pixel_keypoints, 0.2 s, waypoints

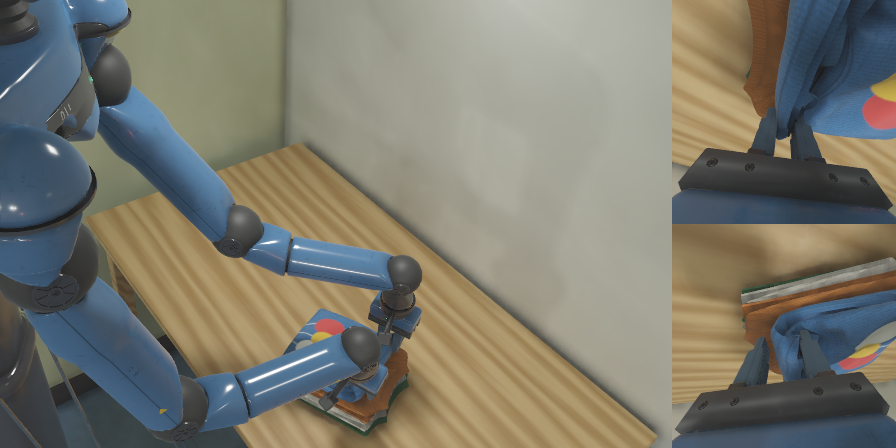R 49 319 1384, 4 48 88, -86 -43 28, 43. L 114 247 1479, -5 68 73, -87 -39 31, 23. Base. Camera 2016, 6 -77 -64

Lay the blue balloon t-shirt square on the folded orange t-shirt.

R524711499544754496509726501 L560623499540663502572685494 B500500500
